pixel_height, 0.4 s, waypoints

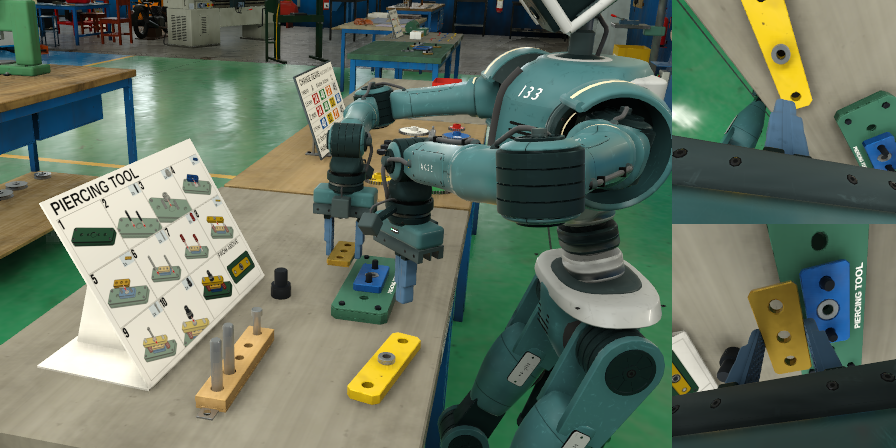R 28 494 1229, 0 100 0, 97 0 -24, 44. L 115 460 970, 1 100 -1, -52 1 85, 0. Base. Camera 574, 1 34 94, 100 -3 0

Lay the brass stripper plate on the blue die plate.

R366252078500500499490 L404293114 B500500500
